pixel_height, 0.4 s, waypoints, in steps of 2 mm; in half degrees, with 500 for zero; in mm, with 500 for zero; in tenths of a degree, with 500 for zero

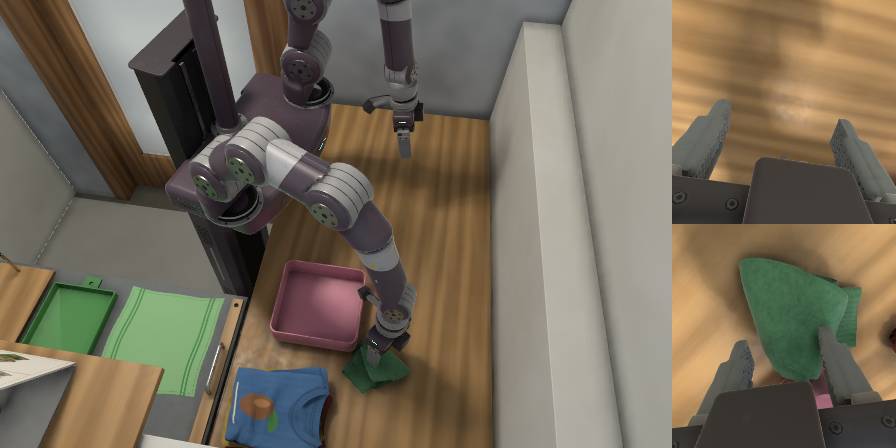R 98 1094 389, -7 99 -9, -67 -11 -73, 60. L 182 954 912, 18 98 -4, -18 -1 -98, 92. Base. Camera 1957, -1 83 56, 100 1 0

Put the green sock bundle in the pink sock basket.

R381351423500499501497 L407139502 B500500500
